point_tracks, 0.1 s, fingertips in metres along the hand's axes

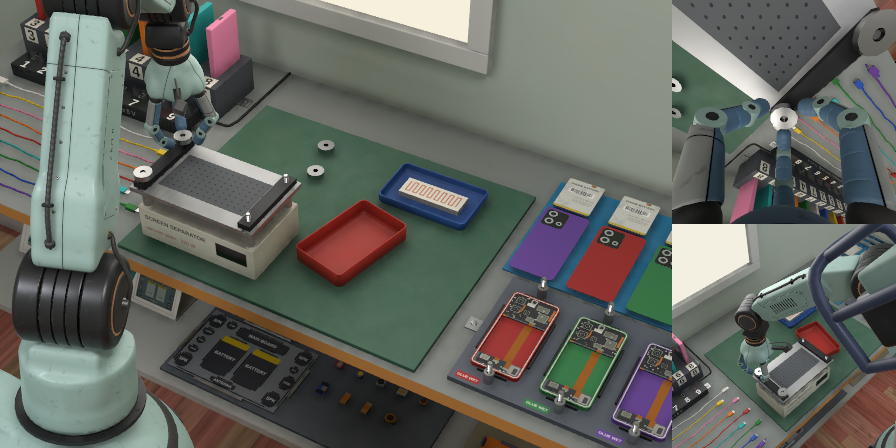R -246 -145 1798, 2 74 67, -95 -19 25, 36, tips 0 -26 146, 22 13 147, -23 13 147. Base. Camera 1222, -2 -75 -66
0: (172.6, 70.6, 1.718)
1: (197.5, 135.9, 1.792)
2: (165.8, 129.9, 1.805)
3 thumb: (0.000, -0.026, 0.146)
4 index: (0.022, 0.013, 0.147)
5 middle: (-0.023, 0.013, 0.147)
base: (0.000, 0.000, 0.000)

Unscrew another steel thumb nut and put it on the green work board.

0: (172.9, 70.2, 1.719)
1: (193.0, 140.2, 1.783)
2: (170.5, 125.7, 1.814)
4 index: (0.023, 0.013, 0.146)
5 middle: (-0.022, 0.012, 0.147)
